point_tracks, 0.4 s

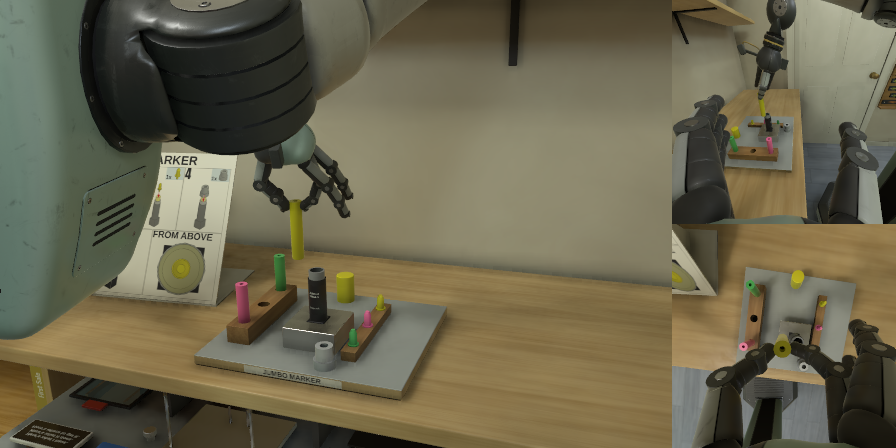R -63 -34 1038, 12 78 61, 99 -2 -17, 13, tips 0 -18 144, 23 78 145, 0 13 146, -23 78 145. L -358 -83 1017, 96 11 -24, -27 41 -87, 126, tips 0 76 145, 23 -74 147, 0 -74 147, -23 -74 147. Camera 519, -3 -96 -29
0: (281.3, 134.2, 0.965)
1: (284.2, 201.3, 1.041)
2: (305.2, 200.7, 1.035)
3: (0.000, -0.018, 0.144)
4: (0.023, 0.078, 0.145)
5: (0.000, 0.013, 0.146)
6: (-0.023, 0.078, 0.145)
10: (31.7, 161.0, 1.046)
11: (69.7, 185.7, 0.953)
12: (125.2, 153.0, 1.081)
13: (0.000, 0.076, 0.145)
14: (0.023, -0.074, 0.147)
15: (0.000, -0.074, 0.147)
16: (-0.023, -0.074, 0.147)

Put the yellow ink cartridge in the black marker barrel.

0: (295.6, 133.7, 0.941)
1: (303.9, 202.5, 1.016)
2: (316.9, 202.4, 1.011)
3: (0.000, -0.005, 0.139)
5: (0.000, -0.007, 0.137)
10: (31.8, 160.9, 1.046)
11: (69.8, 185.7, 0.953)
12: (125.3, 153.0, 1.081)
